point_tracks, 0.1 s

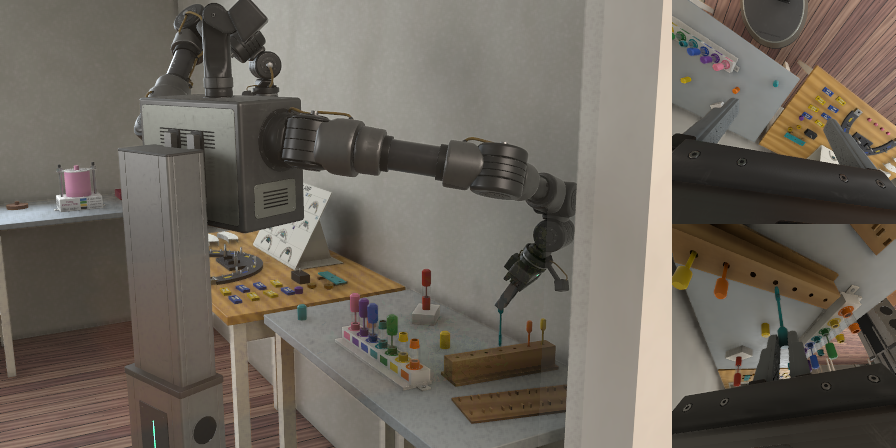R 382 180 1777, -43 76 48, -56 19 -81, 12. L -180 -207 2052, 2 98 21, -73 -13 67, 110. Base. Camera 734, -2 -98 -21
0: (531.0, 262.8, 1.719)
1: (504.6, 299.7, 1.790)
2: (499.2, 303.5, 1.764)
10: (265.3, 98.7, 2.026)
11: (250.8, 143.0, 2.095)
12: (283.9, 146.3, 2.008)
base: (0.000, 0.000, 0.000)

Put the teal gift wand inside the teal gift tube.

0: (518.3, 253.0, 1.723)
1: (492.2, 290.3, 1.792)
2: (487.1, 293.7, 1.769)
10: (265.3, 98.7, 2.026)
11: (250.8, 143.1, 2.095)
12: (283.9, 146.3, 2.008)
